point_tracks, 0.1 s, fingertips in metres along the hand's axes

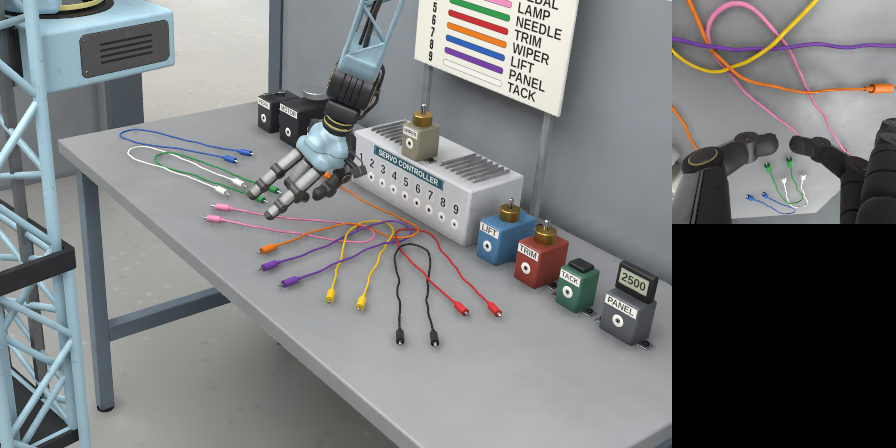R -53 -52 1893, -31 75 59, -76 18 -63, 12, tips 0 -19 158, 30 123 158, 0 17 160, -30 125 157. Camera 866, 4 -89 -45
0: (326.9, 149.9, 1.823)
1: (315.2, 195.9, 1.903)
2: (302.7, 198.5, 1.883)
3 thumb: (0.000, -0.019, 0.158)
4 index: (0.030, 0.123, 0.158)
5 middle: (0.000, 0.017, 0.160)
6 ring: (-0.030, 0.125, 0.157)

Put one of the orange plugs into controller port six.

0: (330.9, 141.3, 1.846)
1: (324.0, 185.4, 1.932)
2: (309.4, 186.1, 1.919)
4 index: (0.030, 0.126, 0.156)
6 ring: (-0.030, 0.125, 0.156)
